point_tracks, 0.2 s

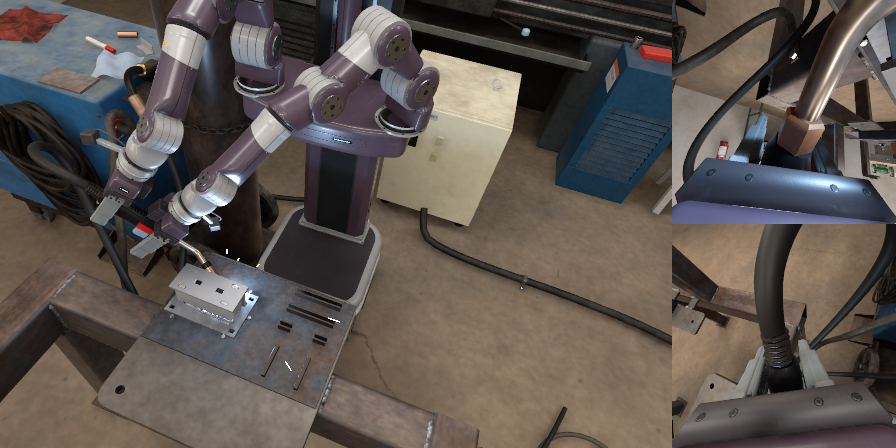R -463 -29 873, -68 60 42, -15 -67 72, 41. L -418 37 938, -81 50 30, 20 72 -66, 47. Base. Camera 1528, 8 -67 -74
0: (131.4, 169.0, 0.822)
1: (98.7, 218.6, 0.850)
2: (105.9, 198.7, 0.895)
10: (179.1, 211.7, 0.902)
11: (138.3, 252.3, 0.916)
12: (141.1, 228.8, 0.960)
base: (0.000, 0.000, 0.000)

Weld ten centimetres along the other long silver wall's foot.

0: (133.4, 168.3, 0.820)
1: (101.0, 215.7, 0.854)
2: (106.7, 198.6, 0.890)
10: (174.3, 209.9, 0.898)
11: (132.5, 248.0, 0.915)
12: (135.7, 227.9, 0.953)
